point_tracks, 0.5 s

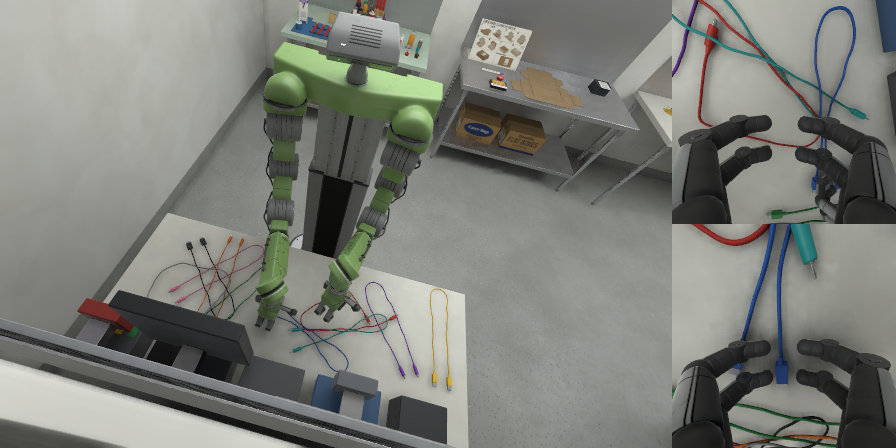R -237 328 1105, -19 55 81, -29 76 -59, 25, tips 19 -20 130, 18 21 130, -18 20 131, -18 -20 131. L -18 300 1067, -16 66 73, -62 50 -60, 25, tips 18 21 130, 18 -20 131, -18 -20 130, -18 20 130. Base. Camera 1124, 14 -57 -81
0: (270.1, 302.5, 1.008)
1: (271.9, 308.1, 1.119)
2: (266.7, 319.7, 1.092)
3: (0.019, -0.020, 0.130)
4: (0.018, 0.021, 0.130)
5: (-0.018, 0.020, 0.131)
6: (-0.018, -0.020, 0.131)
10: (335.5, 291.9, 0.979)
11: (325.7, 313.5, 1.054)
12: (333.9, 304.8, 1.081)
13: (0.018, 0.021, 0.130)
14: (0.018, -0.020, 0.131)
15: (-0.018, -0.020, 0.130)
16: (-0.018, 0.020, 0.130)
base: (0.000, 0.000, 0.000)

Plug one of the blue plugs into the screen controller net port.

0: (269.7, 304.6, 1.015)
1: (271.6, 310.1, 1.125)
2: (266.4, 321.6, 1.099)
3: (0.019, -0.020, 0.131)
10: (335.5, 292.0, 0.979)
11: (325.7, 313.5, 1.054)
12: (333.9, 304.9, 1.080)
14: (0.018, -0.020, 0.130)
15: (-0.018, -0.020, 0.131)
